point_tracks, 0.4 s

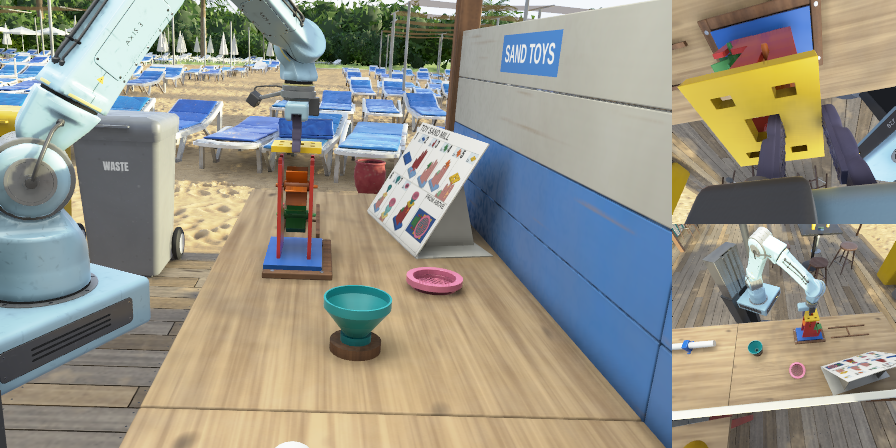R -80 -163 1242, -5 96 26, 3 27 -96, 30. Base. Camera 439, 4 -96 -27
0: (297.7, 82.3, 1.211)
1: (296.2, 141.2, 1.266)
2: (295.4, 144.6, 1.218)
base: (0.000, 0.000, 0.000)

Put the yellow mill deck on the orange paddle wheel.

0: (297.1, 91.6, 1.214)
1: (295.7, 150.9, 1.256)
2: (295.4, 152.5, 1.236)
